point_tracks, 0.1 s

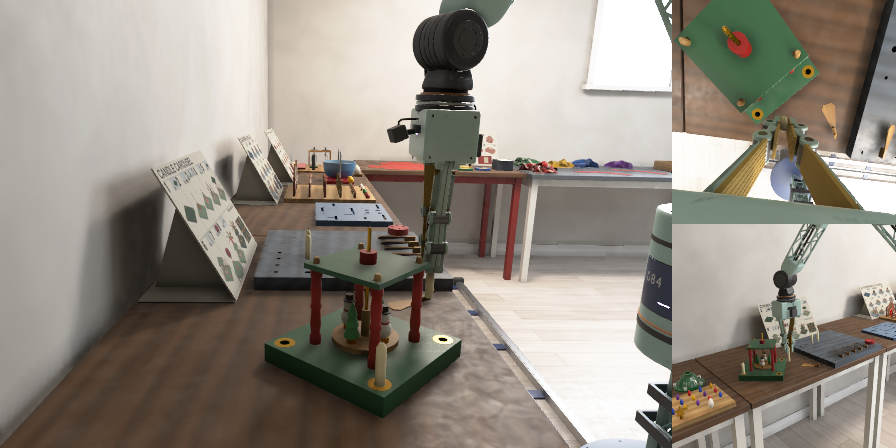R 160 55 827, -3 97 24, -5 -24 97, 13. Camera 381, 3 -97 -22
0: (436.7, 184.8, 0.798)
1: (433.2, 259.1, 0.811)
2: (428.5, 253.0, 0.843)

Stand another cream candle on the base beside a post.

0: (447.1, 195.1, 0.758)
1: (443.3, 272.7, 0.772)
2: (438.8, 267.1, 0.799)
